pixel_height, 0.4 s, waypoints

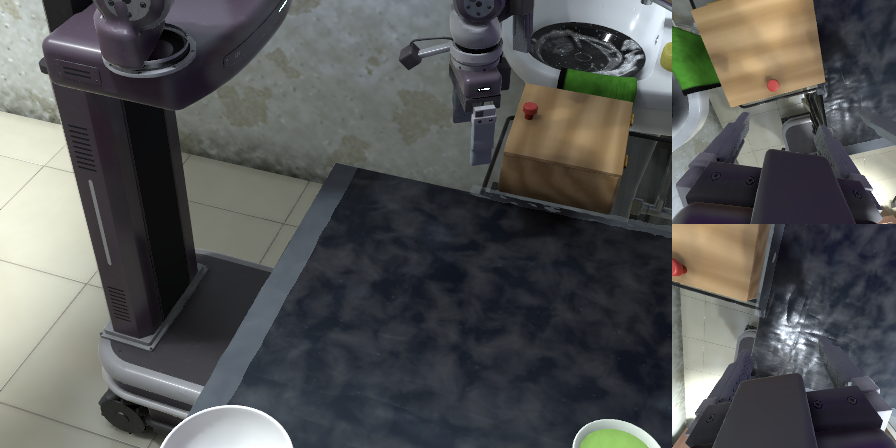R 198 711 1002, 7 100 1, 13 0 -99, 94. L 263 680 1170, 11 99 -11, -70 0 -71, 94. Base. Camera 867, 0 66 75, 100 0 0

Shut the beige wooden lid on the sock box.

done
